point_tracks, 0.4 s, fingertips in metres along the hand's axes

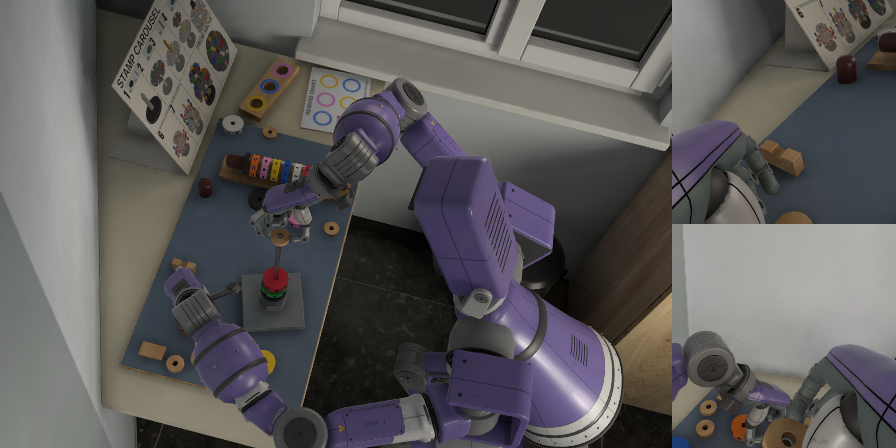R -105 30 1460, -15 78 61, -99 -17 -3, 19, tips 17 23 106, 17 69 108, 6 45 63, -10 43 56. L -286 146 1656, 14 32 94, 67 67 -32, 27, tips 16 -18 107, 16 -75 108, 6 -44 74, -10 -40 66. Base. Camera 1539, 12 -53 -84
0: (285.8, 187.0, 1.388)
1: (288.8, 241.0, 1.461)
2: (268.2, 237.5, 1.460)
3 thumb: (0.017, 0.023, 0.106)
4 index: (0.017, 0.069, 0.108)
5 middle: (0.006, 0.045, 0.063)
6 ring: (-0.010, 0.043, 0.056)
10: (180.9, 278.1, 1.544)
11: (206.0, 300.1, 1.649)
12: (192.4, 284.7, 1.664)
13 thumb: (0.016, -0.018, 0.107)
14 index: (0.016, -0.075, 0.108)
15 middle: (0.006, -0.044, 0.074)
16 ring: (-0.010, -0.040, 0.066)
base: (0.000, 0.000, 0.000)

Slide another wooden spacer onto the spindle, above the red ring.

0: (285.4, 190.5, 1.397)
1: (284.4, 243.3, 1.469)
2: (272.0, 241.2, 1.469)
3 thumb: (0.017, 0.026, 0.105)
4 index: (0.018, 0.064, 0.106)
10: (180.9, 278.1, 1.544)
11: (206.1, 300.2, 1.649)
12: (192.4, 284.6, 1.664)
16 ring: (-0.010, -0.040, 0.065)
